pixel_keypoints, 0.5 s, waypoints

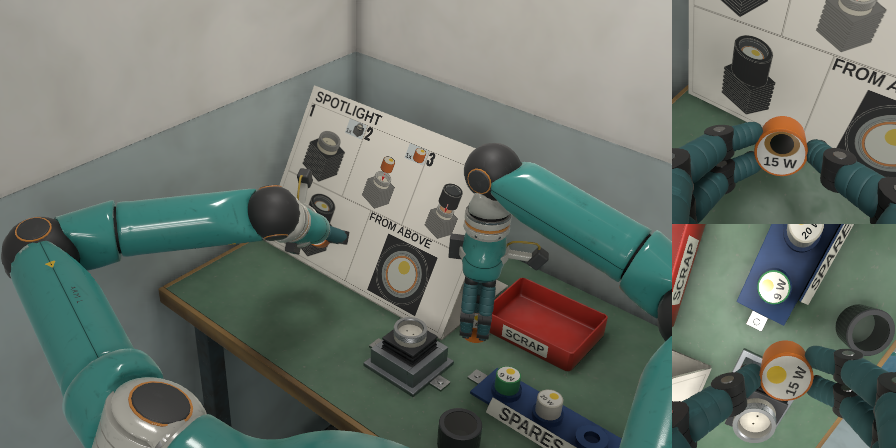R 196 134 1197, 0 85 52, -22 51 -83, 28, tips 0 -23 145, 12 22 146, -12 22 146. L -29 18 1365, 24 14 96, 95 17 -26, 28, tips 0 23 145, 12 -22 146, -12 -22 146. Base. Camera 911, 0 -83 -55

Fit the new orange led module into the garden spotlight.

R584508540582602533577621545t500511497i500491498m500492498 L460500500490518501471512499t500488496i500509498m500509498 B500500500
